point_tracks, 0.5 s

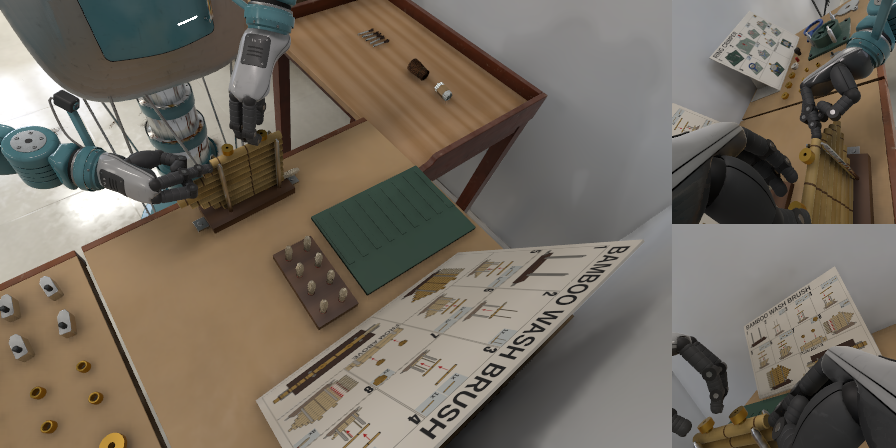R -206 -85 576, 80 -26 54, 55 67 -50, 0, tips 21 44 80, 17 51 125, 6 43 75. L -126 -153 582, -9 53 84, 18 -82 54, 25, tips 16 -28 124, 25 -69 125, 6 -66 125. Base. Camera 586, 9 -54 -84
0: (114.2, 183.5, 0.512)
1: (199.0, 163.8, 0.581)
2: (203.8, 171.5, 0.571)
3: (0.021, 0.044, 0.080)
4: (0.017, 0.051, 0.125)
5: (0.006, 0.043, 0.075)
10: (245.0, 54.4, 0.481)
11: (258.1, 115.2, 0.594)
12: (249.6, 134.8, 0.570)
13: (0.016, -0.028, 0.124)
14: (0.025, -0.069, 0.125)
15: (0.006, -0.066, 0.125)
base: (0.000, 0.000, 0.000)

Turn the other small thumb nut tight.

0: (115.1, 184.8, 0.513)
1: (199.5, 165.1, 0.583)
2: (204.4, 172.8, 0.573)
4: (0.015, 0.059, 0.127)
10: (211.1, 66.9, 0.463)
11: (220.3, 128.7, 0.573)
12: (232.5, 146.8, 0.555)
14: (0.024, -0.066, 0.126)
15: (0.006, -0.067, 0.125)
